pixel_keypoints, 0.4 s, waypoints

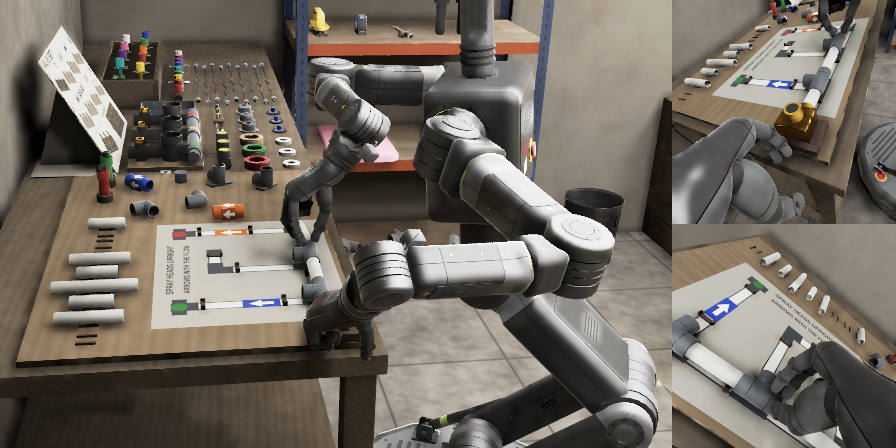R -50 21 1640, -1 94 33, -97 7 -23, 8, tips 15 36 124, 24 58 125, 6 58 125, -10 40 66, -22 39 60. L 18 180 1351, 18 77 62, 81 25 -54, 44, tips 15 -17 124, 24 -76 125, 7 -76 125, -10 -40 66, -21 -39 60. Base. Camera 1571, 2 -92 -38

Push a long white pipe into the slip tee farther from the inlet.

R470429505480524504463526502t500500500i500500500m500500500r500500500l500500500 L497592501530691500493668501t500499500r500500500l501501500 B500500500
